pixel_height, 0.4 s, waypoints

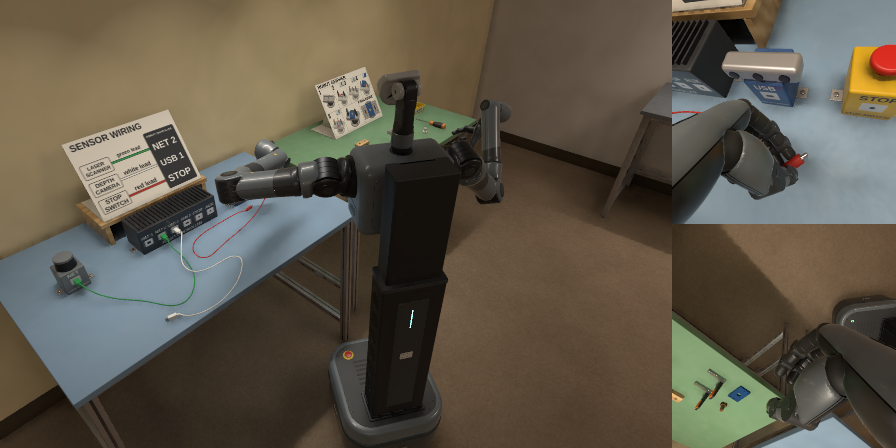R 516 871 1779, -83 27 50, 17 96 -24, 26, tips 17 25 124, 25 68 125, 6 68 125, -13 41 66. L -284 1007 1576, 39 90 20, 92 -39 -3, 6, tips 17 -34 123, 24 -57 125, 6 -57 124, -14 -43 56. Base. Camera 1091, 0 60 80, 100 0 0

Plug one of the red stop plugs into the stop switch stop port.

R455137220500500500499t500500501i500500500m500500500r500500500 L275185082503458471494t502484494i499509496m500509495r500500500 B500500500
